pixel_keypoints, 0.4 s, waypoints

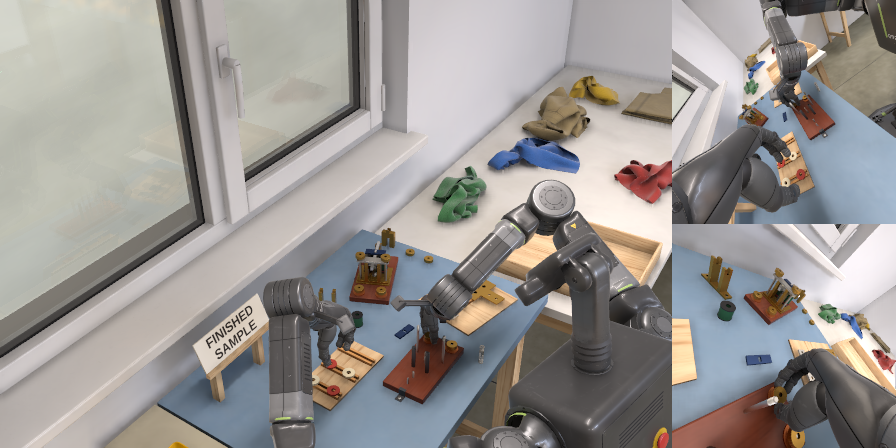R 216 251 1683, 3 83 56, -4 -56 83, 17, tips 10 30 124, 24 62 125, 6 61 124, -11 43 56, -22 42 51. L -2 245 1417, 4 84 54, -55 47 -69, 39, tips 15 -20 125, 24 -74 125, 7 -74 126, -10 -40 66, -22 -39 59. Base. Camera 1167, -4 -84 -54

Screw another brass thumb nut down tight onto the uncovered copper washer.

R594601500594672498590652502t501495499i501505500m500506500r500500500l500500500 L496616500489703499507674501t500500500i500500500r500500499l500500500 B500500500
